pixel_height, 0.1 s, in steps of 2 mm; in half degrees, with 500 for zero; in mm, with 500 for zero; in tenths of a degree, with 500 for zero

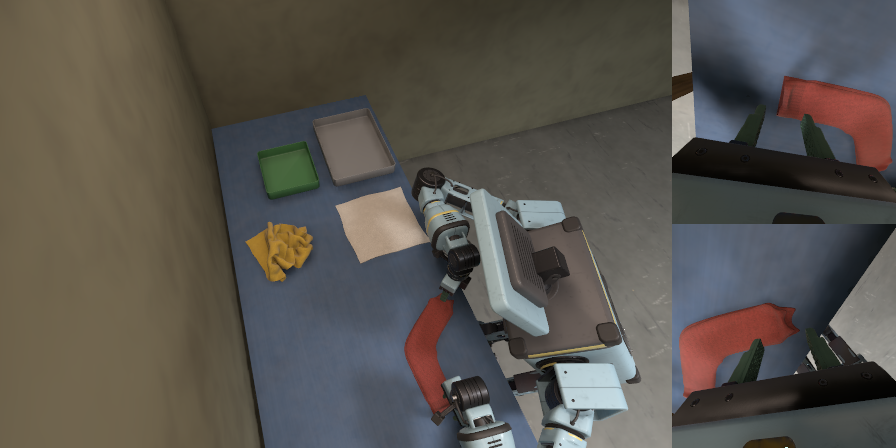R 323 1293 590, -3 100 -4, 60 5 80, 59. L 280 1292 234, -1 100 5, -35 -5 94, 50. Base. Camera 2179, -3 83 55, 100 4 0

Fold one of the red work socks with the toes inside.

R447291436 L450405437 B500500500
